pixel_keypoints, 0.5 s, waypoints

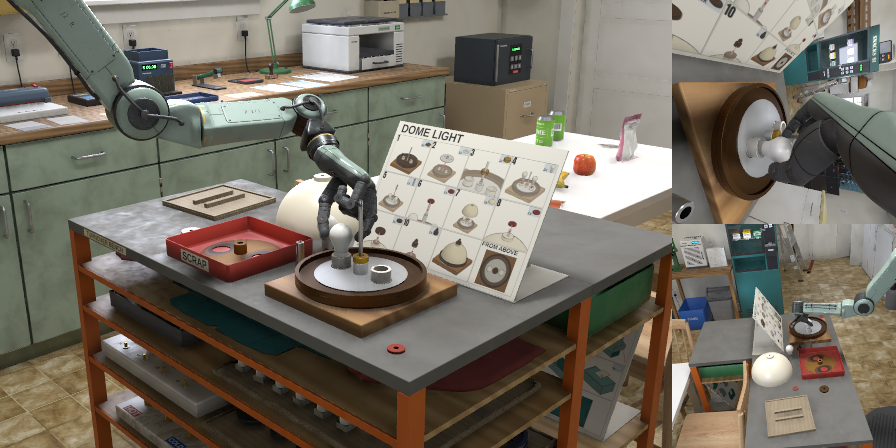R 13 14 1517, -21 93 -29, 93 10 -34, 32, tips 19 21 149, 20 91 150, 8 53 79, -13 51 70. Base. Camera 606, -1 -95 -31

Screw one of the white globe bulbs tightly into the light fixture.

R506423503490510495520510505t501496500i500504500m499500510r500497509 B500500500
